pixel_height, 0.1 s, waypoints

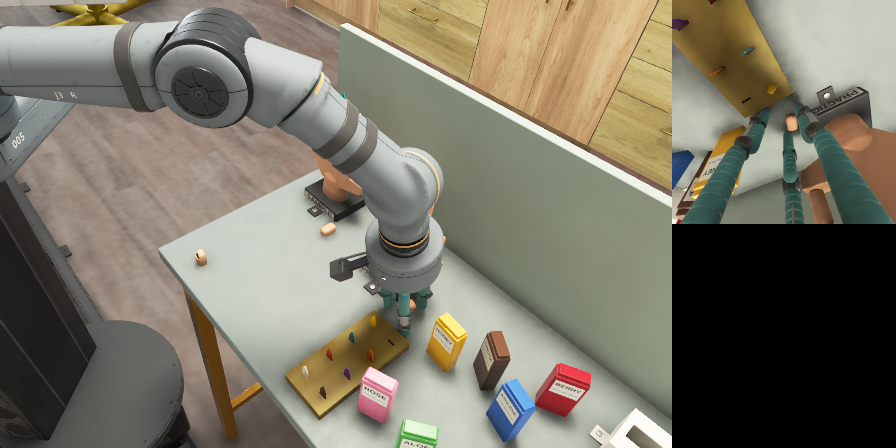R 138 660 467, 16 98 13, -81 5 59, 45. Base. Camera 682, 3 71 70, 100 -4 0

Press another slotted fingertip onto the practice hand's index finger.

R404309021500501500500 B500500500
